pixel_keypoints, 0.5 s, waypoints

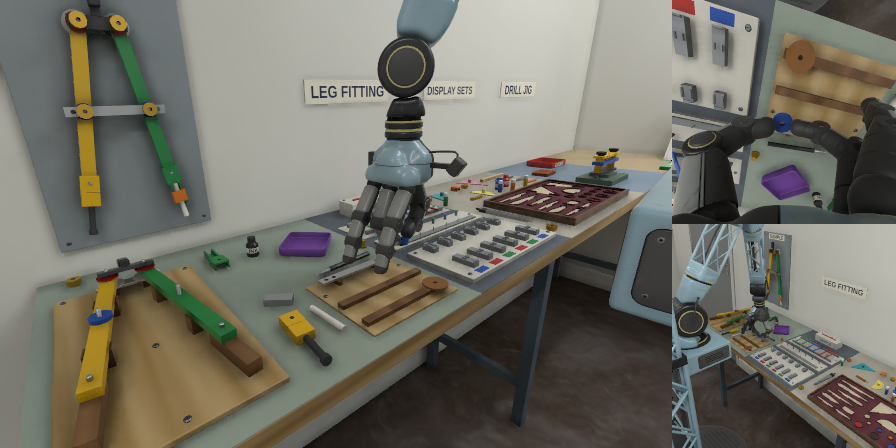R 114 28 615, 3 94 33, -65 27 -71, 18, tips 0 -23 158, 30 106 171, 0 18 160, -30 106 171. Camera 297, -4 -95 -33

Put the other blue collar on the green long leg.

R505390420510496420503503428t500505498i500491505m500493497r500493504
